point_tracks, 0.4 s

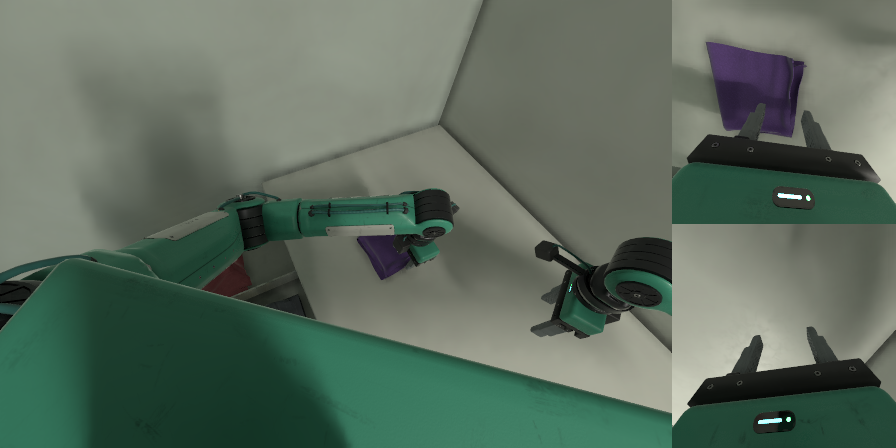R 404 174 535, 0 53 85, 59 -68 43, 66. L 172 77 701, -3 47 88, 40 82 -42, 54. Base. Head 14 57. Camera 1480, 0 -54 -84
0: (592.7, 293.2, 0.434)
1: (538.0, 332.0, 0.517)
2: (549.8, 295.4, 0.553)
10: (416.8, 232.6, 0.595)
11: (410.4, 266.1, 0.686)
12: (395.7, 241.0, 0.717)
base: (0.000, 0.000, 0.000)
head: (0.247, 0.998)

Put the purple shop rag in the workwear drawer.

0: (592.9, 293.3, 0.433)
1: (538.1, 332.0, 0.516)
2: (549.9, 295.5, 0.553)
10: (416.6, 235.0, 0.601)
11: (410.3, 267.8, 0.692)
12: (395.7, 242.9, 0.722)
